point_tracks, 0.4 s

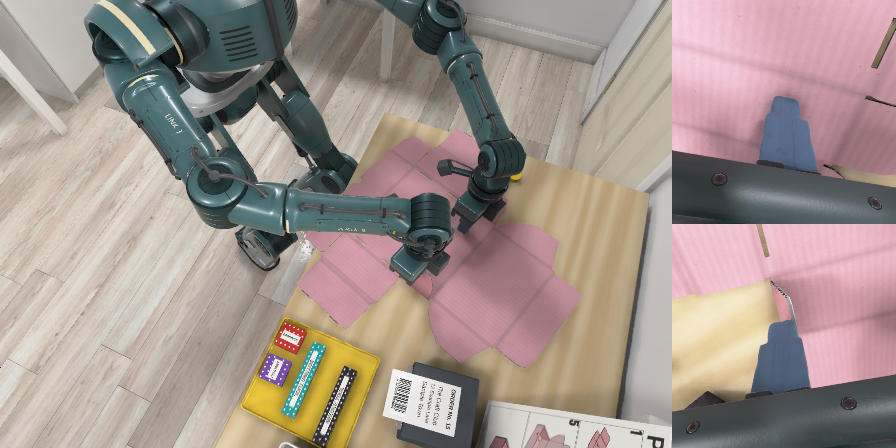R 150 84 837, 8 43 90, 69 -67 26, 0. L 268 5 948, -7 56 83, 70 -57 44, 0. Base. Camera 865, -4 -47 -88
0: (422.3, 242.9, 0.729)
1: (413.1, 272.5, 0.834)
2: (420.1, 264.9, 0.840)
10: (482.9, 189.8, 0.848)
11: (466.2, 222.6, 0.952)
12: (460.7, 228.0, 0.943)
base: (0.000, 0.000, 0.000)

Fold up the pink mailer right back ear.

0: (428.7, 243.5, 0.767)
1: (422.6, 267.9, 0.875)
2: (429.4, 260.3, 0.879)
10: (482.3, 192.5, 0.856)
11: (465.6, 224.6, 0.960)
12: (460.1, 230.1, 0.951)
